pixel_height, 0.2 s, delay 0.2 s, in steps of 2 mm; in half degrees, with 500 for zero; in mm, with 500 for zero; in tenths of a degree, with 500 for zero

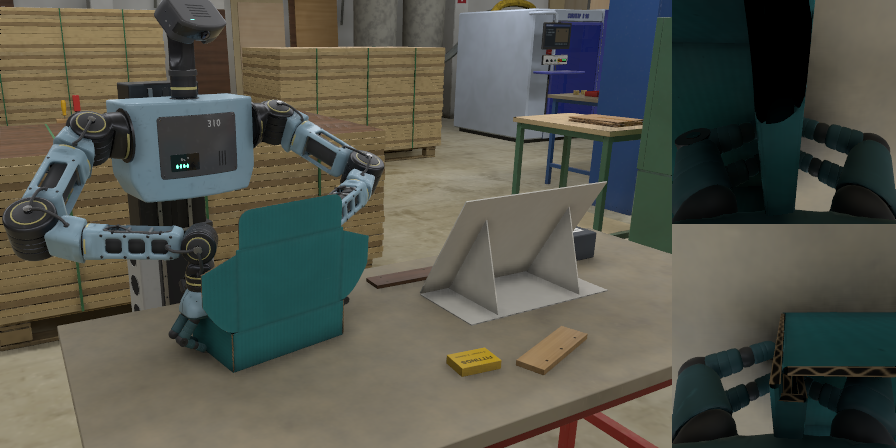R -259 589 1126, -1 100 -2, 79 2 62, 10, tips 19 -13 109, 19 13 109, -19 13 109, -19 -13 109. L -35 589 1256, 3 100 2, 79 -4 62, 10, tips 19 13 109, 19 -13 109, -19 -13 109, -19 13 109. Base. Camera 1388, 0 28 96, 100 0 0

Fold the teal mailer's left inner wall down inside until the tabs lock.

R203351398499500502493t500508500i500500499m500500499r500508500 L320322398504500497492t500492500i500500500m500500501r500492500
